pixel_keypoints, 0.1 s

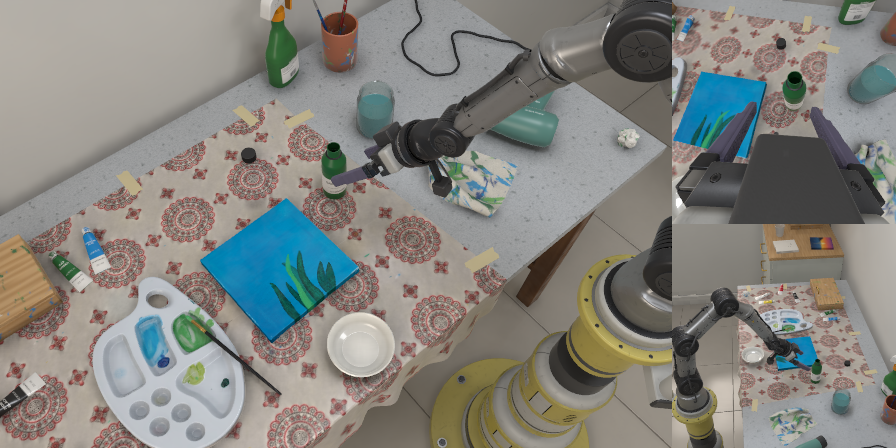R 33 -99 1003, -54 12 83, 64 -58 50, 80. Camera 937, -1 -53 -85

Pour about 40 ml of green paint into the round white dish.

R574395509511439508543387505
